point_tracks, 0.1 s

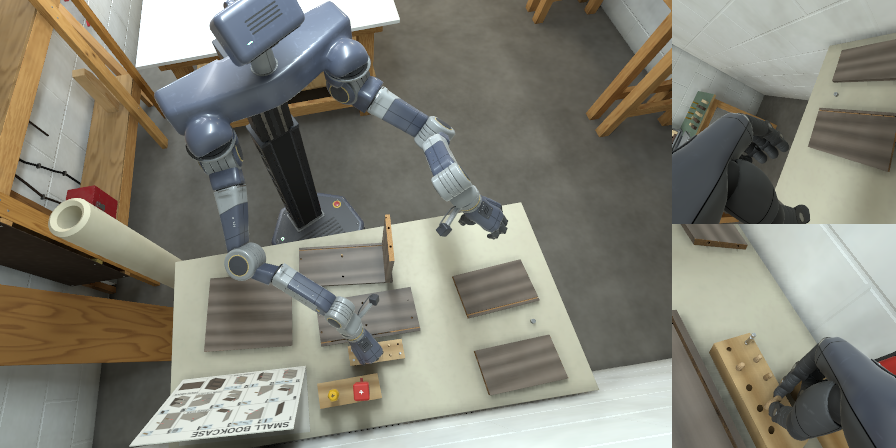R 112 392 1102, 9 39 92, 63 69 -35, 0, tips 15 36 124, 17 55 126, 7 44 68, -10 41 60, -22 40 55. L 389 12 960, 16 24 96, -89 -39 25, 62, tips 15 -8 124, 21 -85 126, 4 -85 125, -12 -86 121, -27 -88 109. Base. Camera 2031, -8 -40 -91
0: (370.6, 344.3, 0.992)
1: (368.2, 344.5, 1.106)
2: (372.4, 349.7, 1.098)
3: (0.015, 0.036, 0.124)
4: (0.017, 0.055, 0.126)
5: (0.007, 0.044, 0.068)
6: (-0.010, 0.041, 0.060)
7: (-0.022, 0.040, 0.055)
10: (487.7, 215.9, 0.845)
11: (461.8, 221.4, 0.970)
12: (491.3, 233.1, 0.949)
13: (0.015, -0.008, 0.124)
14: (0.021, -0.085, 0.126)
15: (0.004, -0.085, 0.125)
16: (-0.012, -0.086, 0.121)
17: (-0.027, -0.088, 0.109)
base: (0.000, 0.000, 0.000)

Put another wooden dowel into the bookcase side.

0: (370.6, 344.2, 0.988)
1: (368.2, 344.3, 1.101)
2: (372.4, 349.5, 1.094)
3: (0.016, 0.041, 0.122)
4: (0.017, 0.051, 0.125)
6: (-0.011, 0.041, 0.060)
7: (-0.021, 0.040, 0.054)
10: (487.8, 216.0, 0.845)
11: (461.8, 221.5, 0.970)
12: (491.4, 233.2, 0.950)
13: (0.015, -0.007, 0.125)
15: (0.004, -0.086, 0.125)
17: (-0.028, -0.088, 0.109)
